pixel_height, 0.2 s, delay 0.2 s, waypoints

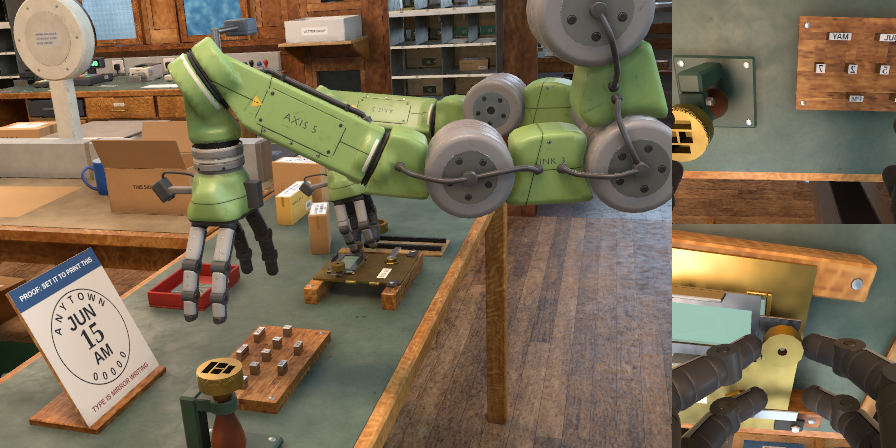R 21 471 1369, 22 98 -4, 18 0 98, 22, tips 19 -20 146, 18 18 146, -18 19 146, -18 -19 146. L -150 350 877, 0 100 0, 33 0 94, 126, tips 18 74 147, 18 -74 147, -18 -74 147, -18 74 147. Base. Camera 535, -2 30 95, 100 7 0

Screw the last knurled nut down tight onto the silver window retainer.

R359242065500607500481t500517493i500477490m500476490r500523490 L233286185500500500500 B501500500
